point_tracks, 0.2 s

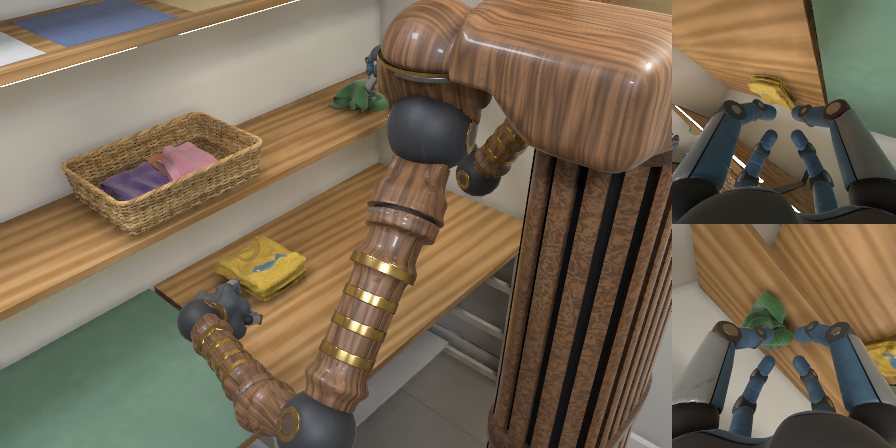R 132 -398 1884, -21 37 90, -74 54 -40, 48, tips 0 -34 179, 34 0 179, 0 33 179, -34 0 178. L -237 203 1496, 7 8 99, -19 98 -6, 37, tips 0 29 179, 29 0 179, 0 -28 179, -29 0 179. Base. Camera 1196, -3 -83 -55
0: (392.5, 61.1, 1.775)
1: (388.5, 80.5, 1.897)
2: (372.0, 91.2, 1.870)
3: (0.000, -0.034, 0.179)
4: (0.034, 0.000, 0.179)
5: (0.000, 0.033, 0.179)
6: (-0.034, 0.000, 0.178)
10: (219.5, 314.2, 1.377)
11: (229.7, 323.2, 1.494)
12: (234.6, 298.5, 1.498)
13: (0.000, 0.029, 0.179)
14: (0.029, 0.000, 0.179)
15: (0.000, -0.028, 0.179)
16: (-0.029, 0.000, 0.179)
base: (0.000, 0.000, 0.000)

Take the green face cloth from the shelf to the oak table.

0: (395.0, 60.9, 1.790)
1: (391.0, 80.1, 1.912)
2: (376.0, 92.1, 1.884)
4: (0.033, 0.000, 0.179)
6: (-0.033, 0.000, 0.179)
10: (219.5, 314.1, 1.377)
11: (229.7, 323.2, 1.495)
12: (234.6, 298.4, 1.498)
15: (0.000, -0.029, 0.179)
